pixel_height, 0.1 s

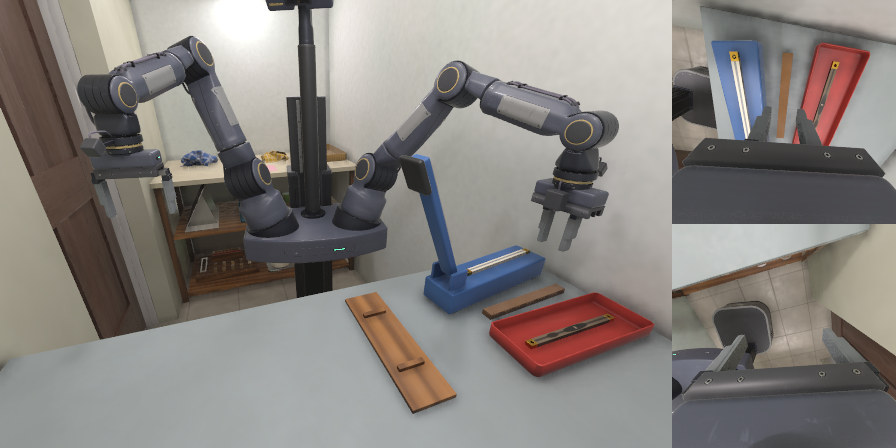R -414 230 599, 0 100 0, -99 0 -17, 110. L 459 295 570, 0 100 0, 39 0 -92, 36. Base. Camera 445, 0 41 91, 100 1 0

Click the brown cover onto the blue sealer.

R141208216 L551245138500500500500 B500500500
